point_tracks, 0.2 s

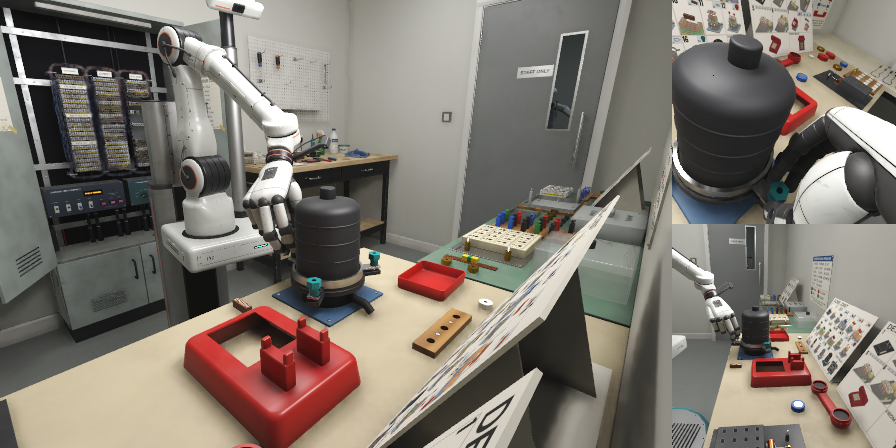R -97 46 788, 24 95 20, -32 27 -91, 21, tips 22 45 176, 34 88 178, 9 87 177, -14 56 87, -31 56 79. Base. Camera 361, 1 -96 -29
0: (277.9, 191.8, 0.764)
1: (295.9, 240.2, 0.807)
2: (288.2, 246.1, 0.770)
3: (0.022, 0.045, 0.176)
4: (0.034, 0.088, 0.178)
5: (0.009, 0.087, 0.177)
6: (-0.014, 0.056, 0.087)
7: (-0.031, 0.056, 0.079)
base: (0.000, 0.000, 0.000)

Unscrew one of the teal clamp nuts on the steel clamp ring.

0: (281.4, 191.2, 0.772)
1: (299.7, 240.6, 0.805)
2: (285.3, 246.1, 0.770)
3: (0.022, 0.044, 0.176)
4: (0.034, 0.090, 0.178)
5: (0.009, 0.090, 0.177)
7: (-0.030, 0.056, 0.079)
